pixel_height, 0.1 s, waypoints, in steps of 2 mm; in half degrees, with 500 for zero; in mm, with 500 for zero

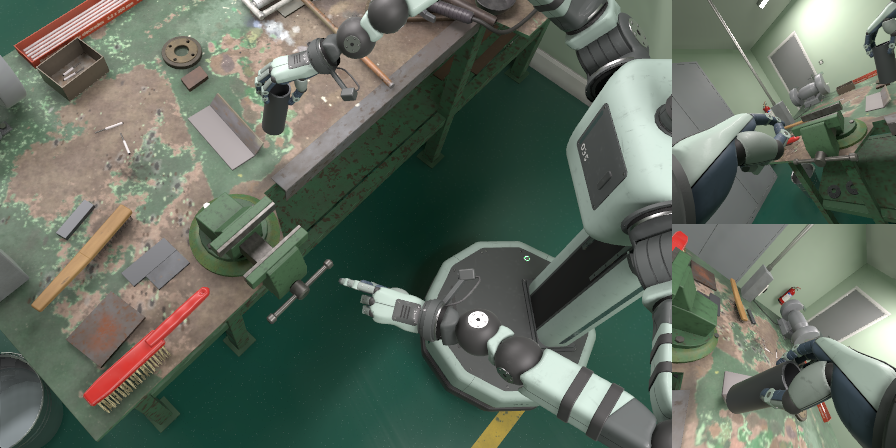R -67 946 731, -27 96 -3, -96 -27 -8, 37, tips 14 16 104, 18 63 105, 3 68 105, -11 65 102. L 99 963 339, -42 81 42, 88 48 -4, 0, tips 28 -66 79, 24 -92 102, 4 -34 53, -8 -32 49. Camera 2002, 4 90 44, 100 -5 0

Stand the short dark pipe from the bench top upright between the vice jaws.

R273114545500489498485t501534487i499481495m501489497r501495499 L362294507509504511500t500500500i500500500m500500500r500500500
